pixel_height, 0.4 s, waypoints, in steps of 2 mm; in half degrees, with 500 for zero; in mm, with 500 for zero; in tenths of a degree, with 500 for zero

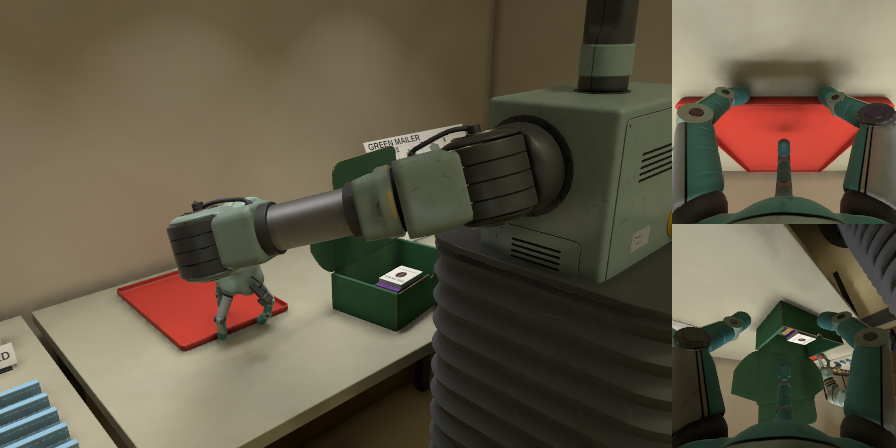R 370 418 1203, -48 88 -2, -52 -30 -80, 84, tips 0 -50 147, 43 25 146, -43 25 147. L -219 564 1042, -19 96 22, -35 14 -93, 86, tips 0 51 147, 44 -26 147, -44 -25 147. Base. Camera 1367, -1 33 94, 100 3 0

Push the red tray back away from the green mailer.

R508216475500500500501t500500500i500500500m500500500 L228312402502499502499t500500500i500500500m500500500 B500500500
